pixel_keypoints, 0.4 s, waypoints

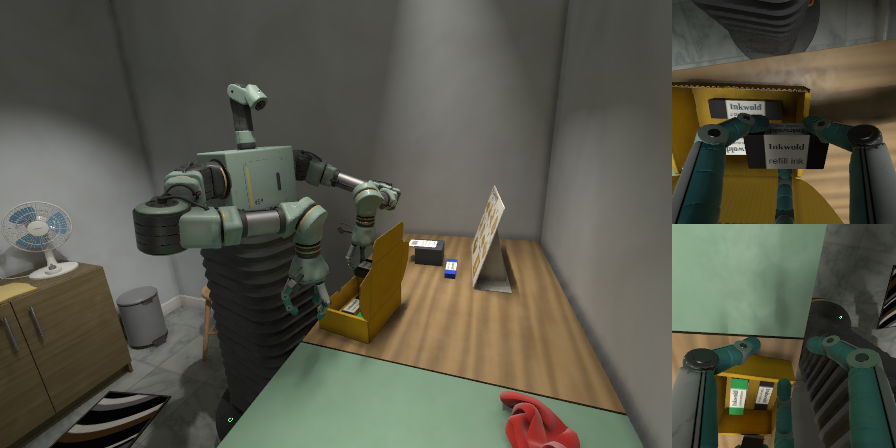R -64 208 780, 0 93 35, -68 -26 69, 61, tips 0 -39 147, 33 19 146, -33 19 147. L 91 143 1038, -1 94 33, 1 -33 94, 55, tips 0 34 145, 27 -12 145, -38 -20 147. Base. Camera 561, -7 -96 -28

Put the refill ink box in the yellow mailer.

R472559499483632503465613496t500500500i500500500m501500500 L519527421516574419517588428t500493498i488500497m522512494 B500500500
